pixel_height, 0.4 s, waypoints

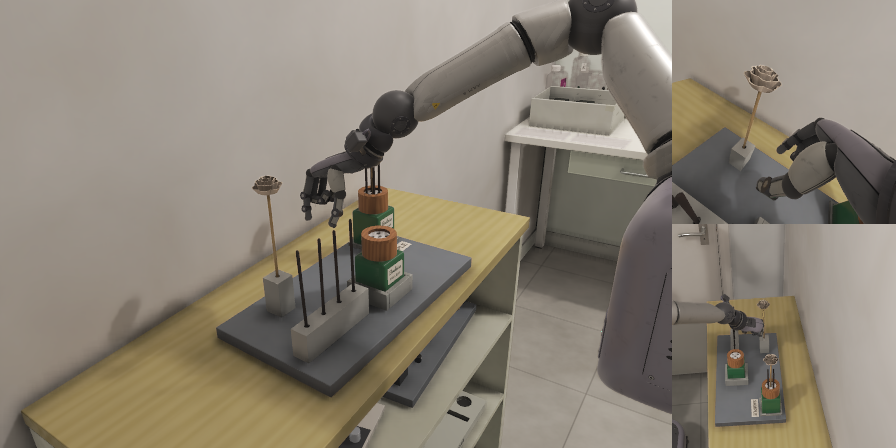R -48 368 805, -25 92 -32, -78 0 62, 26, tips 13 8 104, 13 57 106, 5 36 62, -8 34 56. Base. Camera 548, -2 43 90, 100 5 0

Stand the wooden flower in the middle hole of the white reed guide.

R279217185481502515481t500517500i500495500m500500500r500500501 B500500500
